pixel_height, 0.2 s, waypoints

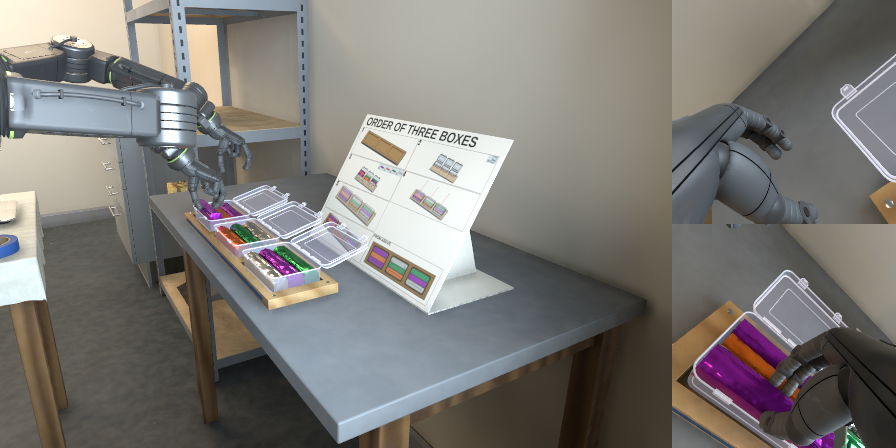R -304 333 1138, -1 100 -1, 88 1 48, 22, tips 12 21 104, 20 55 106, 5 56 106, -9 36 47, -18 35 43. L -269 279 1307, 0 100 0, -86 0 -51, 50, tips 13 -8 105, 20 -70 105, 5 -71 105, -9 -34 55, -18 -32 50. Base. Camera 391, 0 32 95, 100 1 0

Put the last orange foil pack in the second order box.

R207204057501500500499t500499500i500501500m500501500r501499501l500500500 L234166113500500500501t500500500i500500500m500500500r500500500l500500500 B499500501
